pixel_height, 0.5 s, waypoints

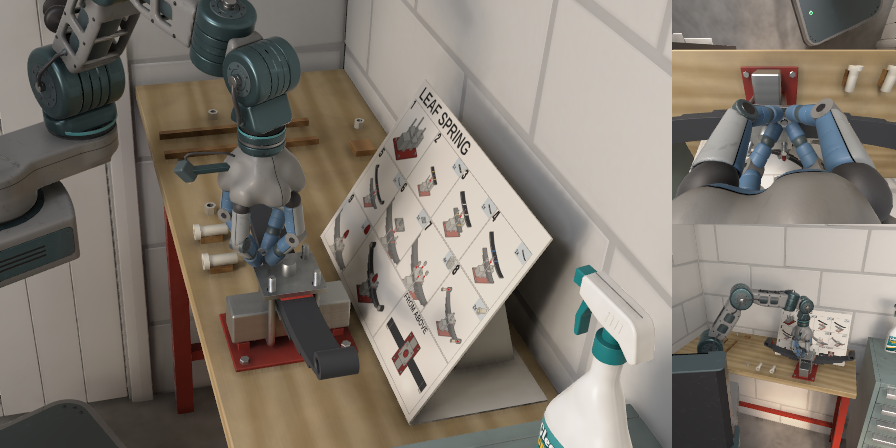R -64 783 1095, 0 100 1, 48 -1 87, 11, tips 0 -14 157, 16 0 157, 0 16 157, -16 0 157. Base. Camera 913, 3 56 83, 100 -5 0

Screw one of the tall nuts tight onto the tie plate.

R261248131500620500489t500514492i478500487m500478487r522500487 B500500500
